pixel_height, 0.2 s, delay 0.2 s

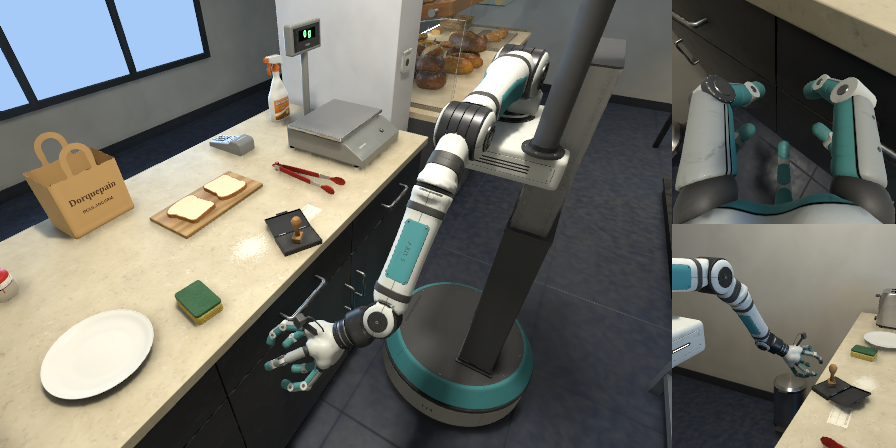R -119 751 464, -84 55 -3, 40 64 66, 80, tips 0 -48 146, 46 -14 146, 28 38 147, -28 39 147, -46 -15 147. Camera 847, 0 62 78, 100 0 0

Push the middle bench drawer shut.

done
